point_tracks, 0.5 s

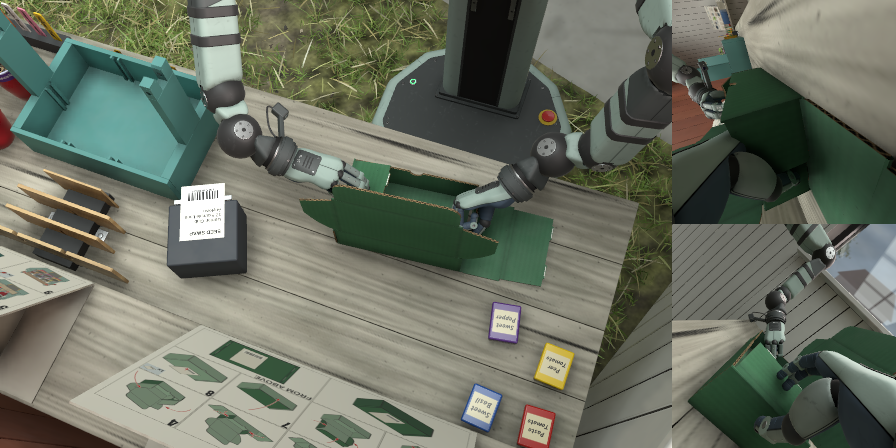R 19 -59 1140, 50 46 73, 79 10 -60, 45, tips 13 11 104, 20 71 106, 5 66 105, -8 34 56. L 215 29 1138, -18 93 32, 96 24 -15, 0, tips 12 -35 104, 17 -44 105, 6 -45 105, -8 -36 47. Base. Camera 1111, -10 -36 -93
0: (308.2, 149.4, 1.052)
1: (331.2, 186.4, 1.159)
2: (362.3, 189.1, 1.120)
3: (0.013, 0.011, 0.104)
4: (0.020, 0.071, 0.106)
5: (0.005, 0.066, 0.105)
6: (-0.008, 0.034, 0.056)
10: (481.9, 172.0, 1.099)
11: (469.7, 242.0, 1.136)
12: (457.8, 239.0, 1.139)
13: (0.012, -0.035, 0.104)
14: (0.017, -0.044, 0.105)
15: (0.006, -0.045, 0.105)
16: (-0.008, -0.036, 0.047)
base: (0.000, 0.000, 0.000)

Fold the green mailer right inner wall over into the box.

0: (326.9, 160.1, 1.050)
1: (335.9, 192.6, 1.165)
2: (370.8, 195.9, 1.137)
3: (0.013, 0.012, 0.104)
4: (0.019, 0.068, 0.105)
5: (0.005, 0.070, 0.105)
6: (-0.008, 0.034, 0.055)
10: (481.9, 174.3, 1.107)
11: (469.7, 244.0, 1.143)
12: (457.9, 241.1, 1.146)
13: (0.019, -0.065, 0.087)
14: (0.016, -0.029, 0.097)
15: (0.004, -0.030, 0.096)
16: (-0.008, -0.036, 0.048)
